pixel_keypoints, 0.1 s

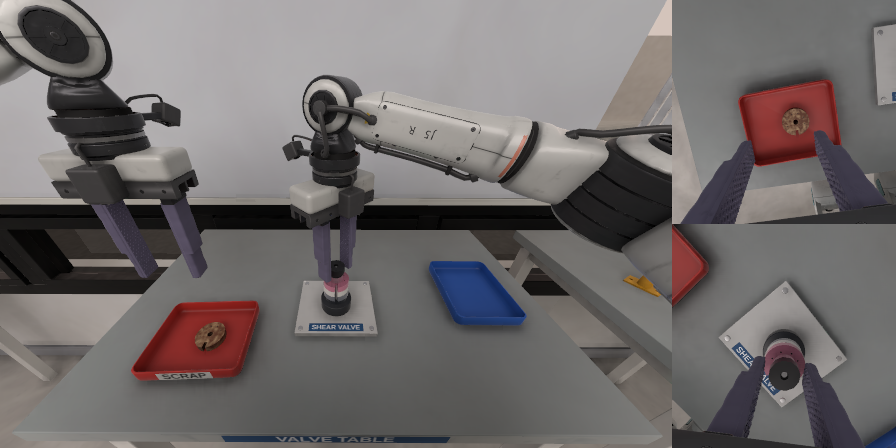R 0 77 407, 1 86 51, 74 -35 58, 41. L -240 62 329, 0 86 51, 100 1 -1, 65. Base. Camera 384, 0 -86 -51

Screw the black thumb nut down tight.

R498474500495566530504558473 L300448500 B500500500
